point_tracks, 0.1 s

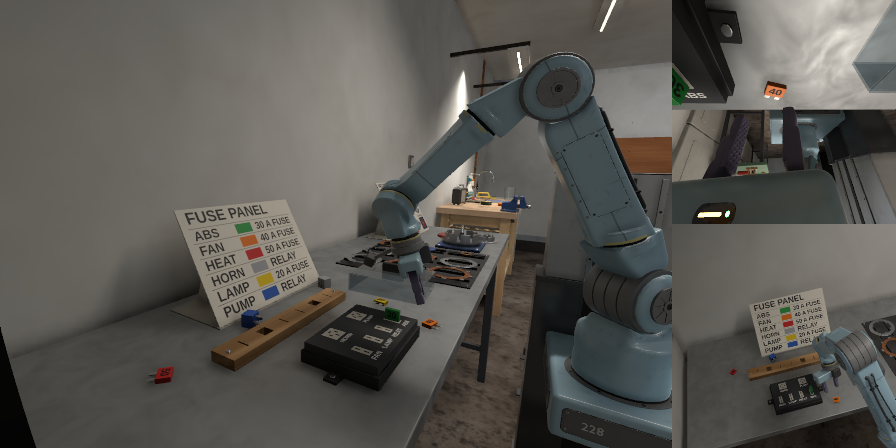R 179 142 711, 28 96 8, 23 -15 96, 41. Base. Camera 323, 2 -99 -16
0: (403.6, 235.9, 0.701)
1: (418.5, 294.3, 0.682)
2: (418.2, 284.6, 0.740)
base: (0.000, 0.000, 0.000)

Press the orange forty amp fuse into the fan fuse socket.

0: (401.2, 241.6, 0.725)
1: (416.8, 298.2, 0.693)
2: (423.8, 289.5, 0.746)
